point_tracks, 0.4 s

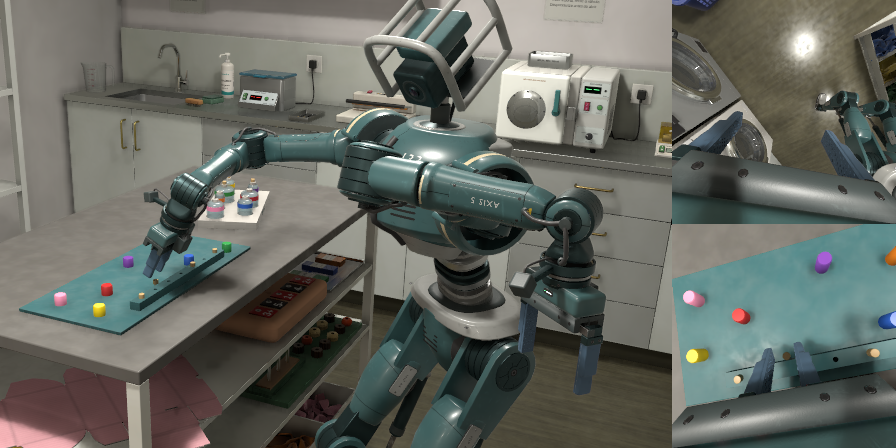R -393 96 1699, -45 78 44, 37 -28 88, 28. L 292 187 1058, -4 95 32, -39 -31 87, 110. Base. Camera 706, 4 -95 -32
0: (173.0, 223.9, 1.646)
1: (146.6, 271.0, 1.677)
2: (159.5, 263.6, 1.720)
10: (563.8, 279.5, 1.020)
11: (523.4, 340.8, 1.114)
12: (584.1, 385.5, 1.001)
base: (0.000, 0.000, 0.000)

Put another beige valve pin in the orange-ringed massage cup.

0: (173.0, 224.5, 1.647)
1: (146.6, 271.5, 1.678)
2: (159.5, 264.1, 1.720)
